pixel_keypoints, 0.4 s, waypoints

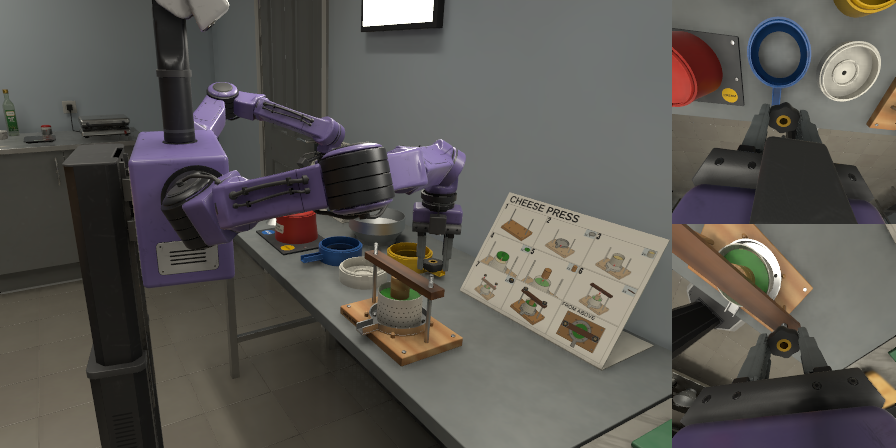R 201 80 1040, -2 95 32, 99 7 -14, 40. L -25 -62 1501, -2 94 33, 42 30 -86, 40. Base. Camera 620, 1 -95 -32

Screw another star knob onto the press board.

R600474500583555500607558501 L515418387522486396507481383 B500500500
